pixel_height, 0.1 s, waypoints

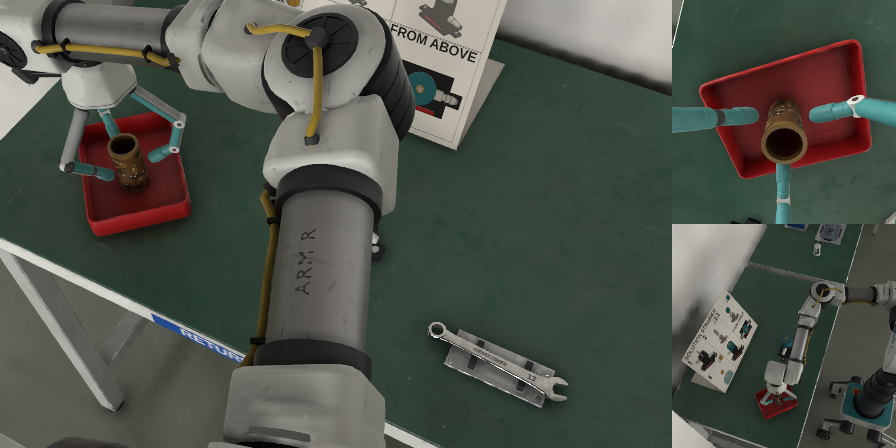R -274 803 640, 0 100 0, 50 0 87, 56, tips 0 -34 178, 30 17 178, -30 17 178. Base. Camera 845, 0 83 56, 100 0 0

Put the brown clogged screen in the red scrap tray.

R124151068500499500499t500500500i500500500m500500500 B500499500
